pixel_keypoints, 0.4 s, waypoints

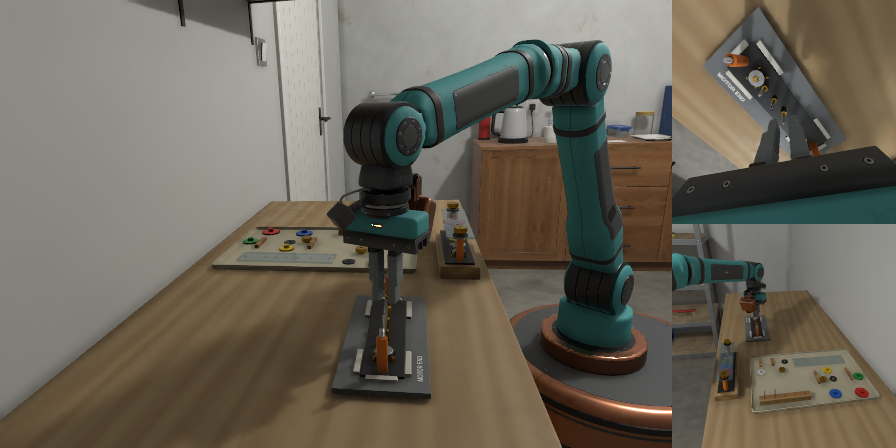R 72 98 669, 4 96 28, -84 -12 54, 14. Camera 1160, -5 -96 -27

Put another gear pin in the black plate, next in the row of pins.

R548430713
